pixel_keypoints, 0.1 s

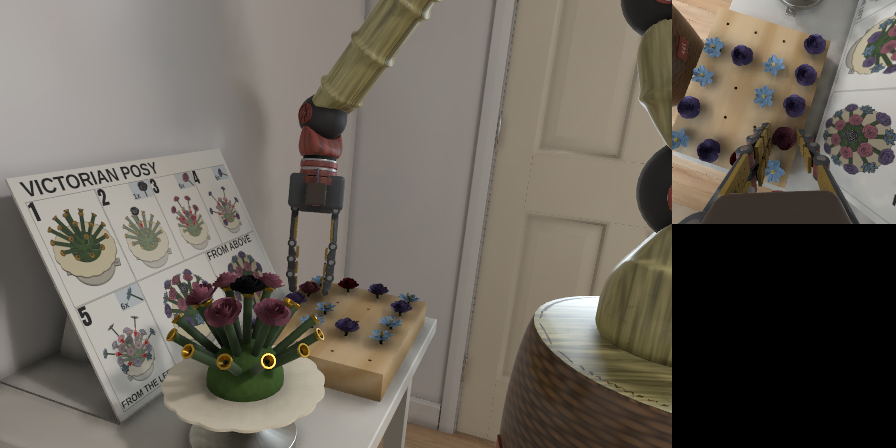R -45 96 910, -8 100 -1, -100 -8 -1, 41. Base. Camera 390, 7 -97 -25

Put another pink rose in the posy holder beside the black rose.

R479477501489584501458581501 B500500500
